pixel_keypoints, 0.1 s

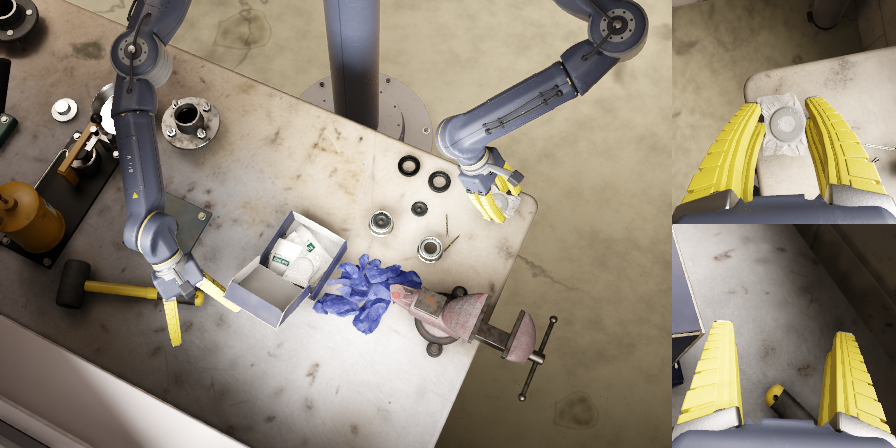R -265 209 1520, 40 82 41, -86 49 -14, 110. L 370 -44 1627, 51 55 66, -52 81 -28, 55. Camera 1541, -5 -35 -93

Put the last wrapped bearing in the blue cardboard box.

R344581500398626500345671500 L646417494660480496671452492
